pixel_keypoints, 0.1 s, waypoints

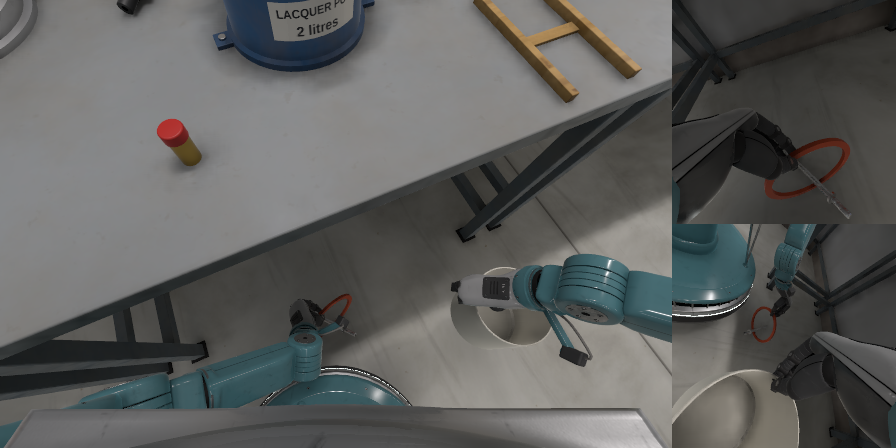R 265 142 588, 25 30 92, -95 -11 29, 0, tips 16 41 125, 22 53 125, 5 54 125. L -46 236 793, 39 30 87, 68 55 -49, 1, tips 16 -38 124, 24 -54 125, 4 -55 125. Base. Head 0 68. Camera 1030, 0 -38 -93

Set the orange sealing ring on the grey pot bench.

R686567385673585405656582409t505530485i497481491m500493496 L458631500483636502480631497t505468484i496517492m500508496 B500500500 E500497
